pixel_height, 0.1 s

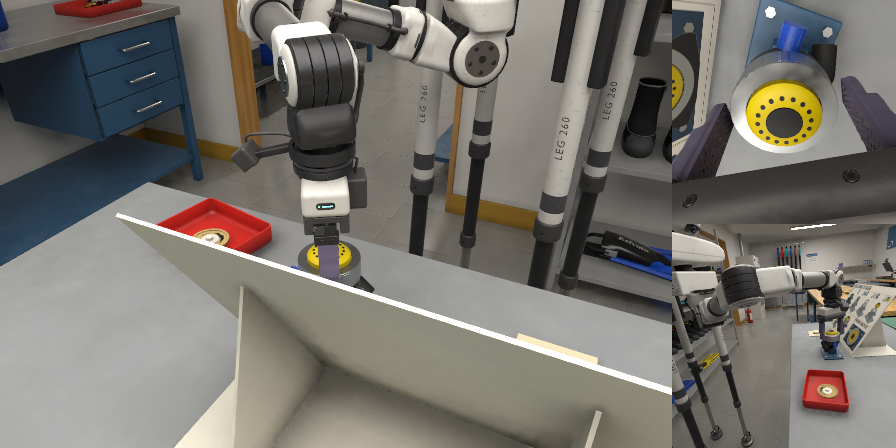R -18 370 508, 1 100 0, -4 0 100, 85. Camera 462, -1 53 85, 100 3 0

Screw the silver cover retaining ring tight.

R328260091499447500500
